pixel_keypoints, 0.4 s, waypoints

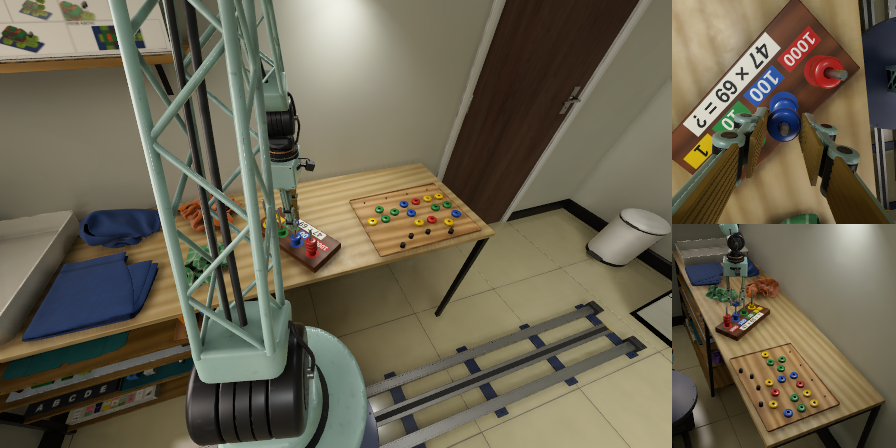R -147 -18 842, 0 73 69, -4 69 -72, 38. Base. Head -108 44. Camera 727, 0 -72 -69

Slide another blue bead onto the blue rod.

R454466541459499532457513543
